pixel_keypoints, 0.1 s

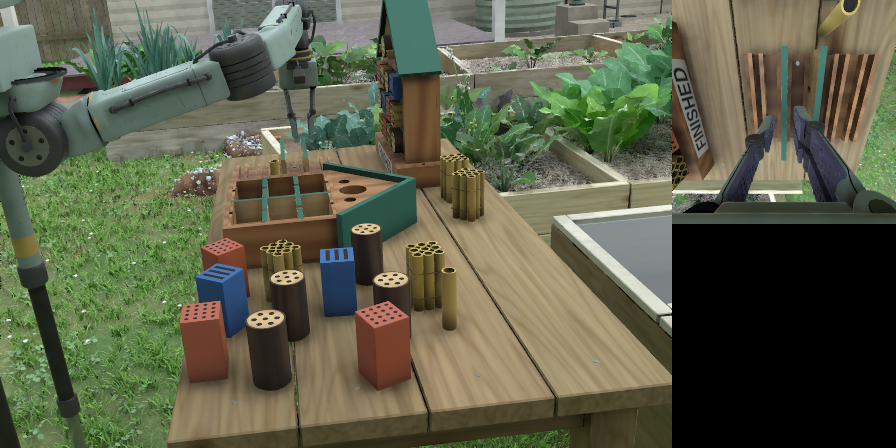R -76 -220 1587, 7 93 37, -99 10 -6, 24. Base. Camera 505, -7 -93 -37

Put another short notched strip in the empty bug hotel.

R462291505
